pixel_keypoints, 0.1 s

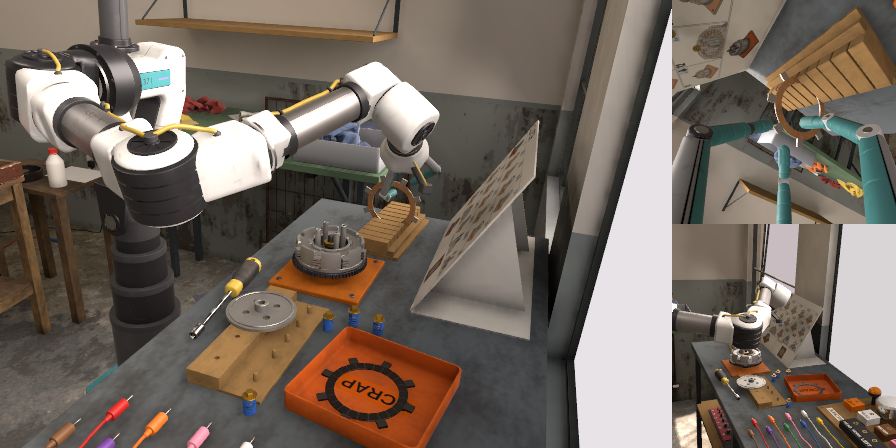R 135 -89 1073, 10 24 96, -99 -8 12, 37, tips 0 -22 199, 25 15 199, -20 12 199. Base. Camera 482, 4 -92 -40

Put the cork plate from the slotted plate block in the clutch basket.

R566401502577433502553431501t500500500i500500500m500500500 B500500500
